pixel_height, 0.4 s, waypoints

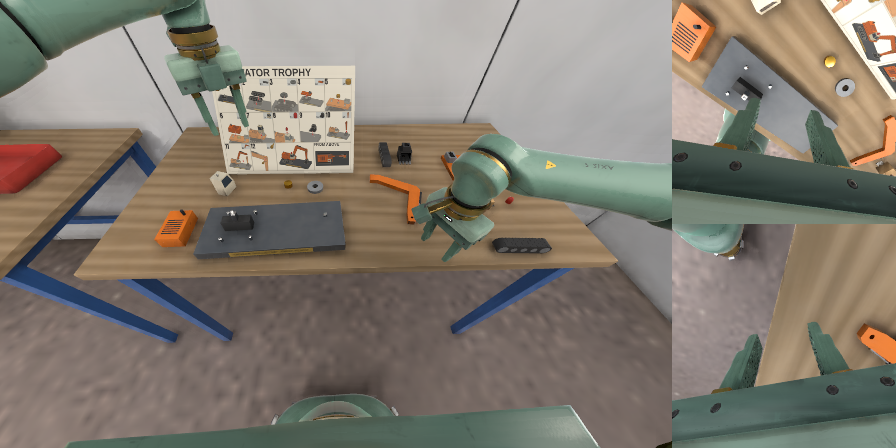R 222 413 273, 0 100 0, -50 0 86, 52. L -222 230 453, 1 100 0, 85 -1 53, 52. Base. Camera 479, 0 78 63, 100 0 0

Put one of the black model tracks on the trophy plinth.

R436245066 L228123248 B509500487
